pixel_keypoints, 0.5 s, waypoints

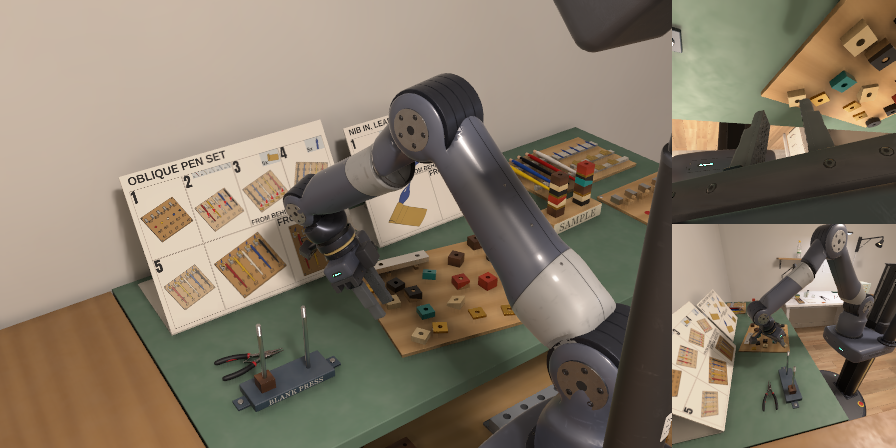R 77 138 1291, 54 79 28, 33 -51 80, 34. Base. Camera 876, -4 -85 -52

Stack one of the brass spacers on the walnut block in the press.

R567549504605634515602605517 B500500500
